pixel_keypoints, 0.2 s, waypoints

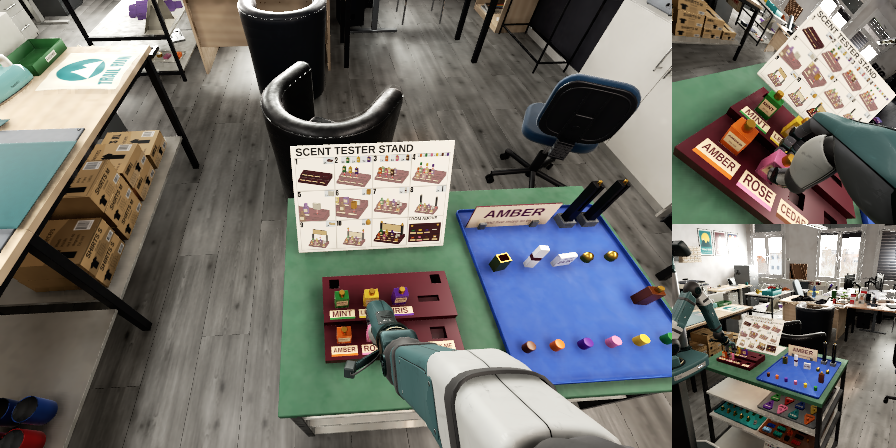R 86 240 710, 0 58 81, -6 -81 58, 17, tips 15 31 124, 22 63 125, 4 64 125. Base. Head 87 53. Camera 776, 0 -61 -80

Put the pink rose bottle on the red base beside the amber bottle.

R543630502538665508536650496t501515496i499489497m500494498 B500500500
